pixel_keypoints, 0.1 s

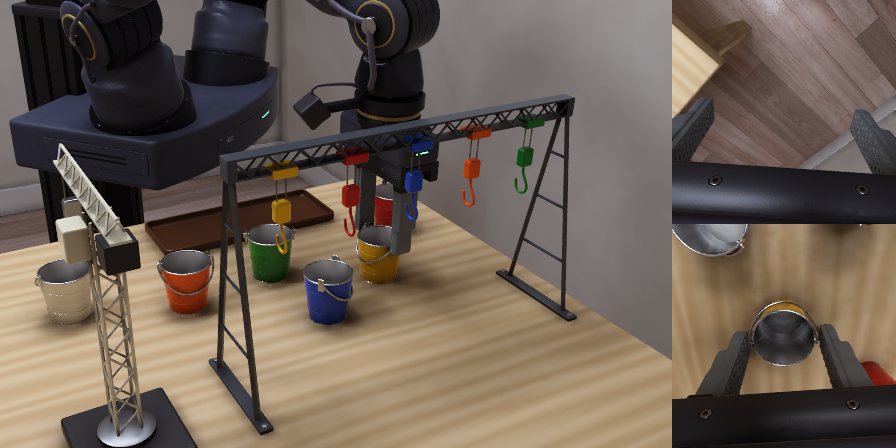R 49 6 821, -3 90 44, -54 -39 75, 56. L 86 -252 1118, -2 89 45, 33 -41 85, 110. Camera 426, 2 -90 -44

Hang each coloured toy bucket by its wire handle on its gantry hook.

R552334496565515495523478490 L563125500569226500545256500
